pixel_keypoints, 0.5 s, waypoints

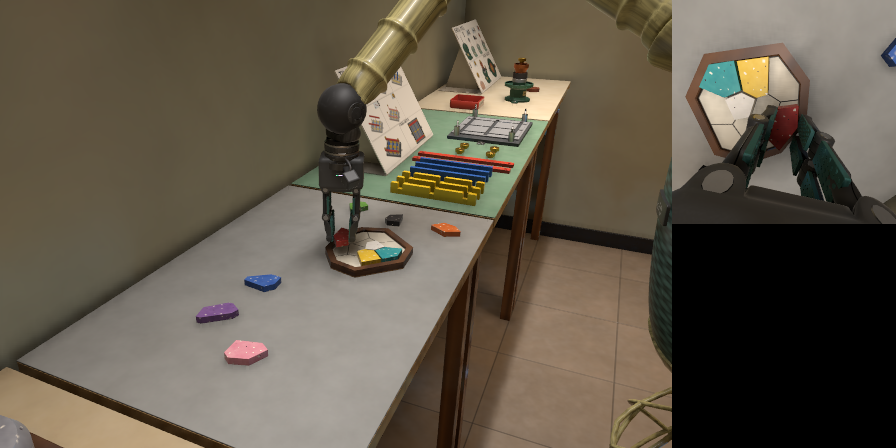R 11 7 1095, 0 91 42, -100 -3 8, 29. Camera 517, -1 -91 -42

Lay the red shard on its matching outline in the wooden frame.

R505421501515510501493509500
